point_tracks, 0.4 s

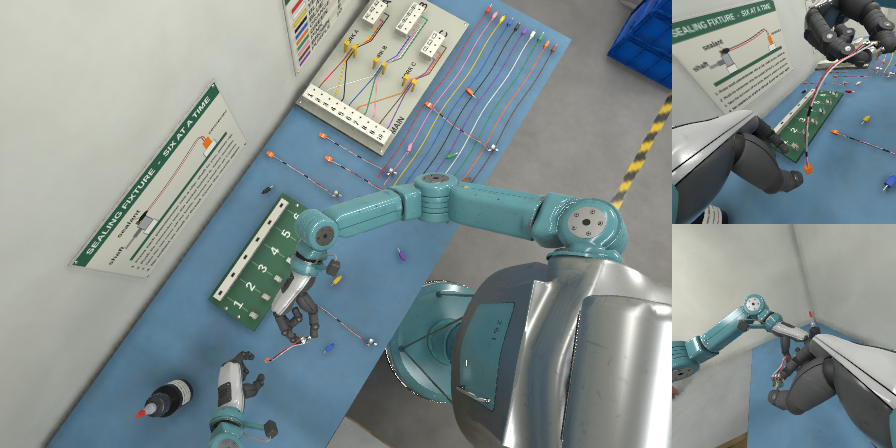R -63 227 856, 35 88 32, -92 39 -6, 8, tips 15 31 124, 15 62 125, 7 45 62. L -180 319 935, 31 2 95, 48 86 -18, 20, tips 15 -23 125, 15 -71 126, 6 -44 74. Base. Camera 1139, 0 -20 -98
0: (281.0, 285.5, 0.818)
1: (310.6, 331.9, 0.857)
2: (297.8, 337.5, 0.856)
3: (0.015, 0.031, 0.124)
4: (0.015, 0.062, 0.125)
5: (0.007, 0.045, 0.062)
10: (223.7, 385.5, 0.821)
11: (257.9, 375.2, 0.932)
12: (249.9, 358.7, 0.939)
13: (0.015, -0.023, 0.125)
14: (0.015, -0.071, 0.126)
15: (0.006, -0.044, 0.074)
base: (0.000, 0.000, 0.000)

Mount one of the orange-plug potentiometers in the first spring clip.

0: (280.9, 285.5, 0.818)
1: (308.7, 332.7, 0.857)
2: (299.6, 336.7, 0.856)
3: (0.016, 0.044, 0.120)
4: (0.017, 0.049, 0.121)
10: (236.2, 382.0, 0.852)
11: (269.3, 370.9, 0.962)
12: (260.4, 355.5, 0.969)
